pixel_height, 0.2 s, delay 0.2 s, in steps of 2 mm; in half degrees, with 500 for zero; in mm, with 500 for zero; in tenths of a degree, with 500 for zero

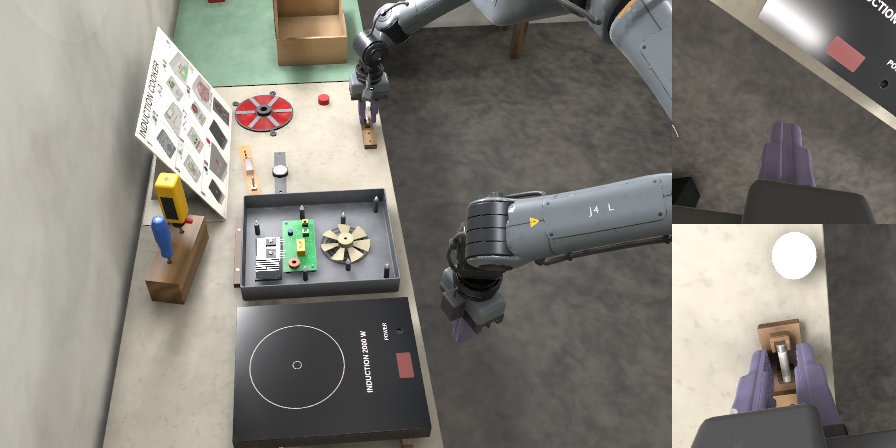R 82 1088 1406, 0 100 0, 100 0 10, 20. L 200 886 593, 0 100 0, -47 0 88, 0. Base. Camera 1900, 0 73 68, 100 0 0

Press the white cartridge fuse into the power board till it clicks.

R367116406500500500494
